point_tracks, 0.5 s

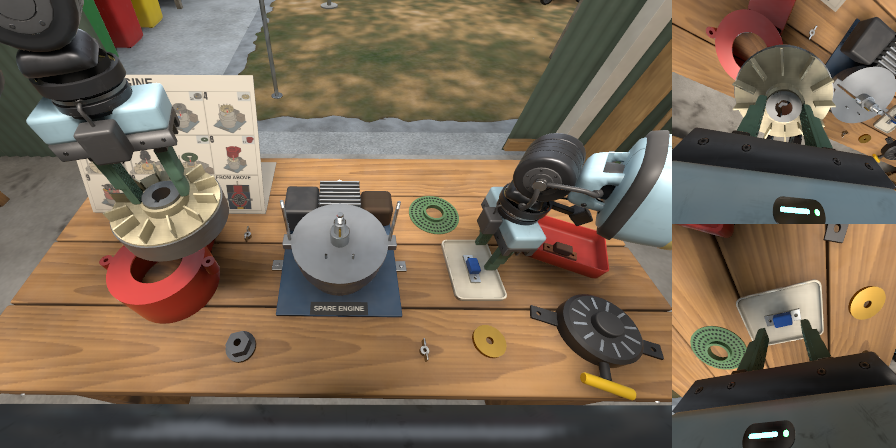R 288 54 553, 1 62 78, 0 78 -62, 46. L -229 -45 374, 0 62 79, 97 -19 15, 48. Base. Head 0 52. Camera 544, 0 -62 -79
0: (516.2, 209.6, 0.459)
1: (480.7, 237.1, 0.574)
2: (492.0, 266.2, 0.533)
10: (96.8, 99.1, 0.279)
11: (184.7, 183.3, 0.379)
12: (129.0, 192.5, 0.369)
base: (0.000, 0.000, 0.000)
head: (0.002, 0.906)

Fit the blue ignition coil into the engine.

0: (513.0, 213.2, 0.468)
1: (478.2, 239.5, 0.582)
2: (488.8, 268.4, 0.541)
10: (95.1, 96.8, 0.277)
11: (177.7, 183.1, 0.375)
12: (134.5, 190.2, 0.368)
